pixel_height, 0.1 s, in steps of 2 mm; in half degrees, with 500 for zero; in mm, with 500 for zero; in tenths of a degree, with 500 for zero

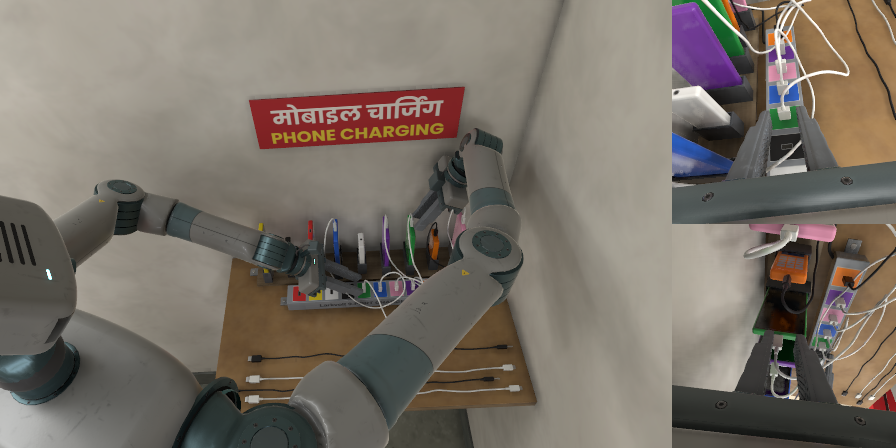R 154 914 788, -42 91 6, 0 6 -100, 26. L -7 1044 692, 74 67 8, 7 4 -100, 32. Base. Camera 1962, -4 76 65, 100 6 0

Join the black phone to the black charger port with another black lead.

R424221533500500493500 L349279473500500507500
